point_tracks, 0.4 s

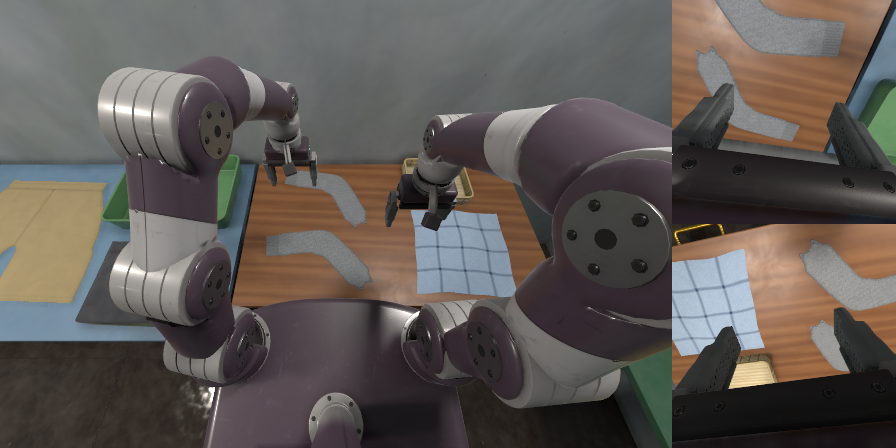R 168 -11 572, 0 51 86, -100 0 0, 94. L -109 -116 679, 0 51 86, -100 0 0, 94. Base. Head 0 60. Camera 1640, 0 -51 -86
0: (428.5, 182.9, 0.468)
1: (437.6, 217.9, 0.572)
2: (385.6, 218.1, 0.572)
10: (285.6, 142.9, 0.575)
11: (271.2, 178.6, 0.679)
12: (315.0, 178.4, 0.679)
base: (0.000, 0.000, 0.000)
head: (-0.004, 1.040)

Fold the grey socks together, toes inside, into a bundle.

0: (426.1, 183.2, 0.475)
1: (435.2, 216.8, 0.580)
2: (384.2, 218.9, 0.577)
10: (285.3, 143.4, 0.582)
11: (271.3, 178.2, 0.686)
12: (314.7, 178.1, 0.686)
head: (-0.001, 1.049)
